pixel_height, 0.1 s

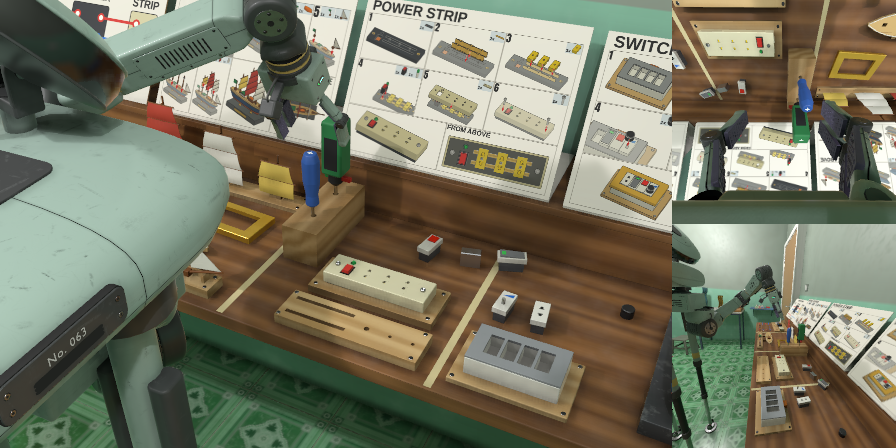R -40 514 1045, 19 91 37, -88 0 47, 90. Base. Camera 795, -1 55 84, 100 1 0

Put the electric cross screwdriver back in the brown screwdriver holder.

R312137277499500500500 B500500500
